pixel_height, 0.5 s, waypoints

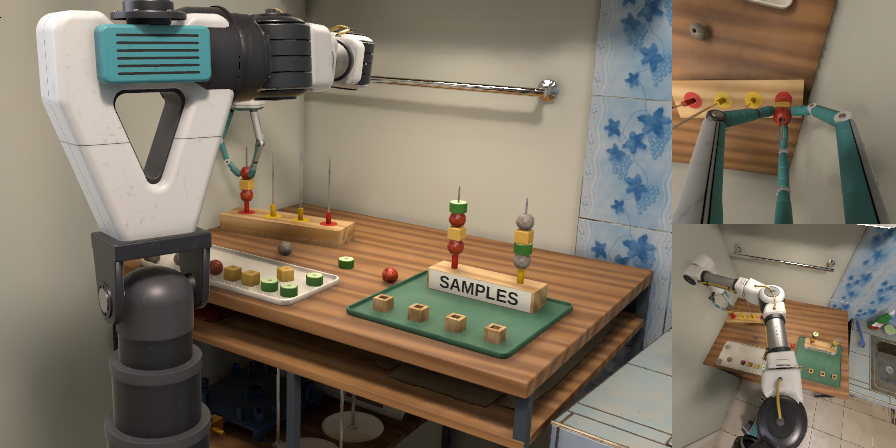R -197 365 1825, 0 100 0, -58 0 82, 24, tips 0 -21 199, 16 8 199, -15 8 199. Base. Camera 501, 1 26 97, 100 -2 0

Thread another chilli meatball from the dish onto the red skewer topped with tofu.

R246170136500500500512t500493500i508504500m493504500 B500500500
